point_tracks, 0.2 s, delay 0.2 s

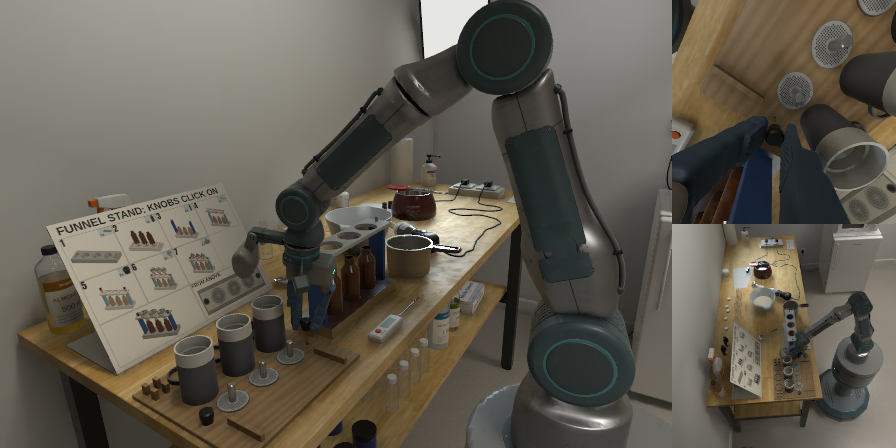R -69 188 853, -6 90 43, -97 -15 19, 22. Base. Camera 484, -4 -96 -29
0: (300.7, 266.7, 0.801)
1: (309.4, 322.3, 0.849)
2: (288.9, 318.1, 0.857)
base: (0.000, 0.000, 0.000)

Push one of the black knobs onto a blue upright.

0: (296.9, 215.7, 0.774)
1: (300.7, 275.1, 0.823)
2: (290.4, 273.2, 0.827)
